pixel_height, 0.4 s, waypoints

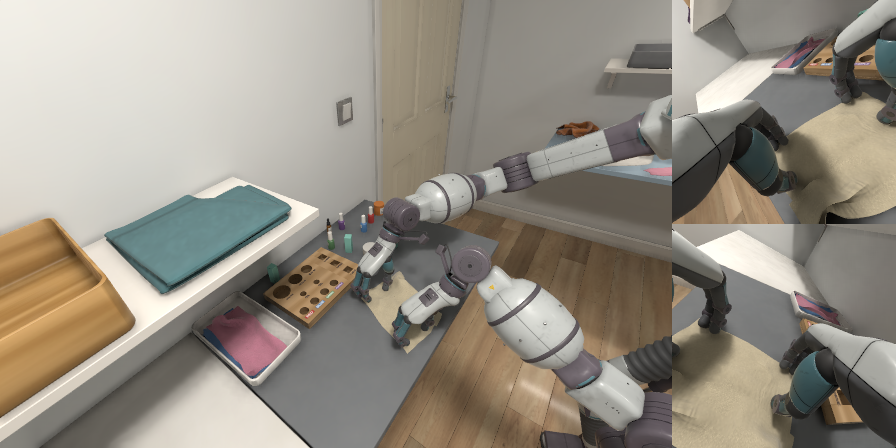R 59 731 683, 2 100 -7, -87 -2 -49, 49, tips 21 23 153, 30 93 155, 6 93 155. L 145 734 533, -5 100 6, 91 2 41, 50, tips 21 -23 153, 30 -93 155, 6 -93 154. Base. Camera 755, -5 57 82, 100 9 0

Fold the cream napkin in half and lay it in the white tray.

R375290021500500500501t500500500i500500500m500500500 L413330020500500500501t500500501i500500500m500500500 B500500500
